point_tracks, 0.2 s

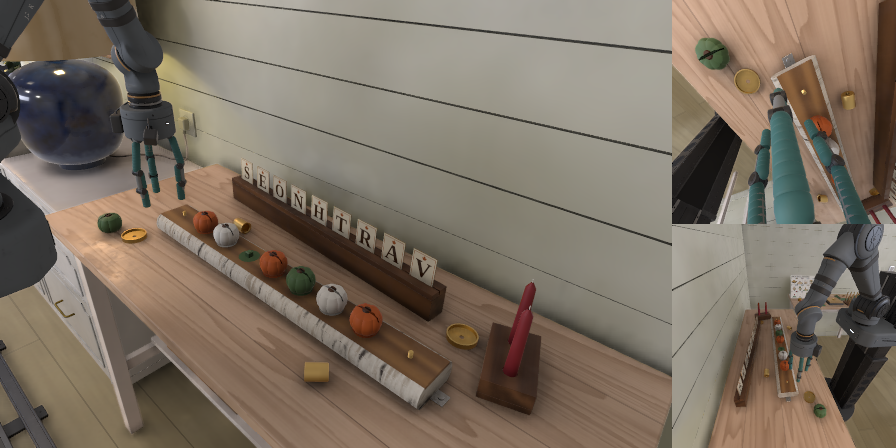R -391 -67 1015, -3 88 48, 44 -42 79, 71. Base. Camera 570, 3 -87 -49
0: (151.4, 141.3, 0.958)
1: (144.6, 200.6, 0.980)
2: (174.8, 185.7, 1.051)
base: (0.000, 0.000, 0.000)

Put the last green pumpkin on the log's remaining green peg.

0: (129.2, 142.8, 0.971)
1: (123.7, 201.5, 0.992)
2: (153.4, 186.3, 1.066)
